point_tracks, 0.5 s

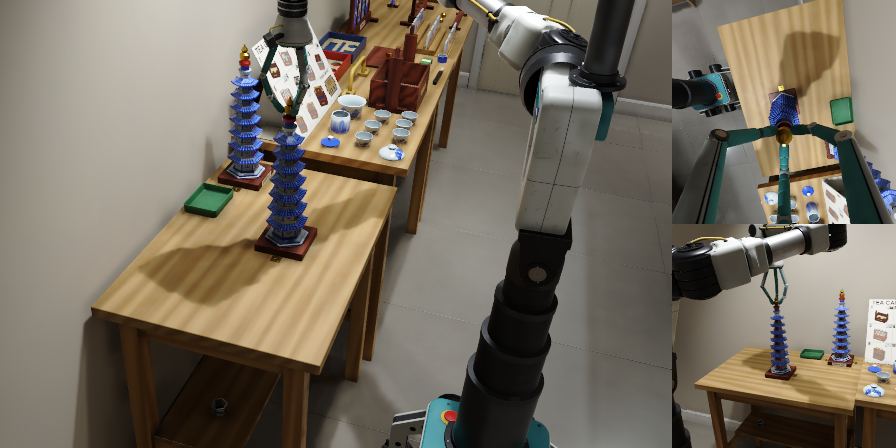R -98 -249 1486, -6 83 55, -52 -50 70, 20, tips 0 -17 199, 15 8 199, -13 8 199. Base. Camera 979, 6 -83 -55
0: (290.4, 52.9, 1.420)
1: (293.7, 110.6, 1.472)
2: (284.9, 103.5, 1.500)
3: (0.000, -0.017, 0.199)
4: (0.015, 0.008, 0.199)
5: (-0.013, 0.008, 0.199)
base: (0.000, 0.000, 0.000)

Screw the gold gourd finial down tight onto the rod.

0: (290.6, 52.7, 1.419)
1: (289.5, 109.3, 1.475)
2: (288.8, 104.3, 1.496)
3: (0.000, -0.001, 0.194)
4: (-0.006, -0.002, 0.191)
5: (0.006, -0.005, 0.191)
